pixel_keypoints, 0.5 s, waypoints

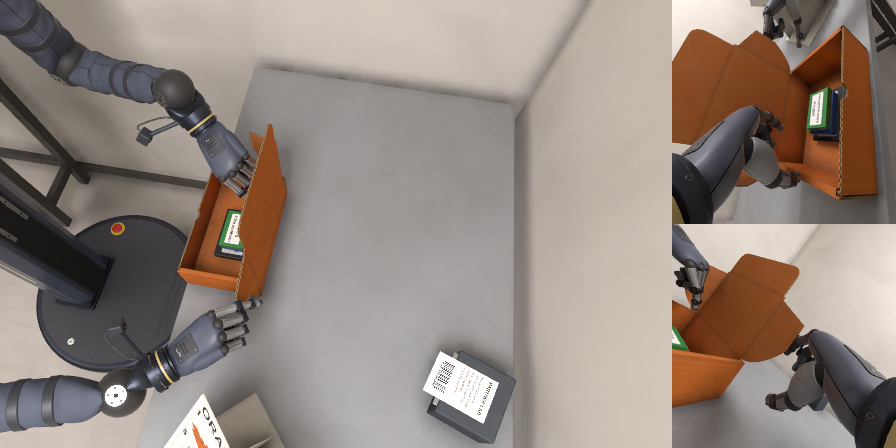R -163 165 818, 64 -11 76, 55 -63 -55, 48, tips 15 4 124, 15 89 125, 6 44 74, -10 40 66, -21 39 60. L -186 -85 948, 40 37 84, -42 -74 53, 48, tips 12 -4 123, 15 -90 125, 6 -43 74, -10 -40 66, -21 -39 60. Base. Camera 1732, 2 -41 -91

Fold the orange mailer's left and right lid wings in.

R331659499383644503400610503t501500500i500499500m500500499r500500500l500500500 L376400521407428516416458520t509499502i500499500m500500499r500500499l500500500 B500500500
